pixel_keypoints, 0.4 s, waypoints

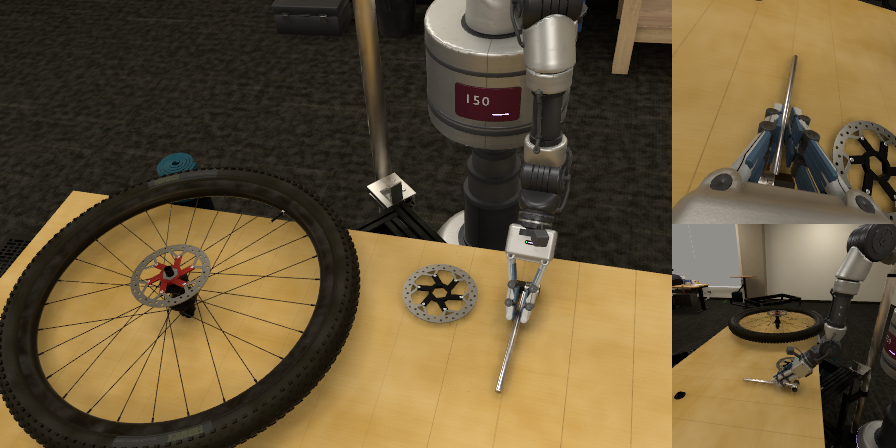R 344 162 1260, -17 98 4, -92 -17 35, 12. Camera 1080, -14 -70 -70

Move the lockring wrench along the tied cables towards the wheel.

R694508475687605476677602473
